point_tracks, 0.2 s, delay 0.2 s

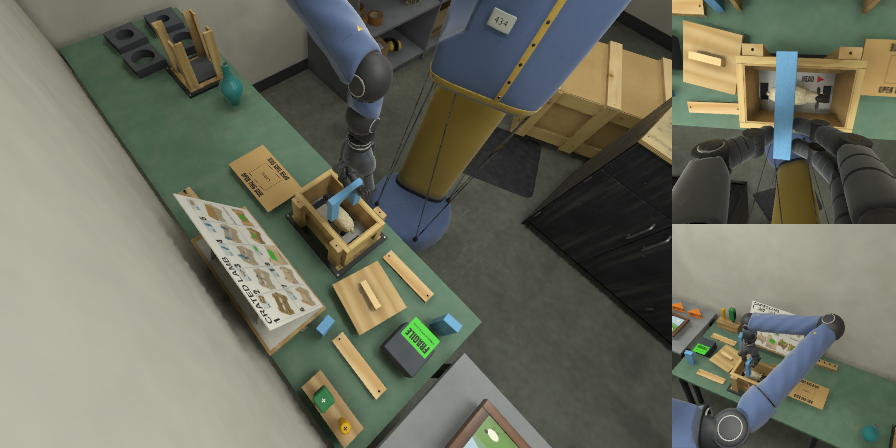R 56 -115 901, -1 46 89, -63 -69 35, 19, tips 0 -22 175, 15 19 177, -15 20 177. Base. Camera 1059, 6 -43 -90
0: (356.7, 158.3, 0.794)
1: (358.0, 188.6, 0.894)
2: (349.5, 180.2, 0.908)
3: (0.000, -0.022, 0.175)
4: (0.015, 0.019, 0.177)
5: (-0.015, 0.020, 0.177)
base: (0.000, 0.000, 0.000)

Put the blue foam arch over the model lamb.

0: (357.2, 161.2, 0.818)
1: (356.3, 190.4, 0.917)
2: (351.1, 185.5, 0.926)
3: (0.000, -0.017, 0.174)
4: (0.015, 0.015, 0.176)
5: (-0.015, 0.016, 0.176)
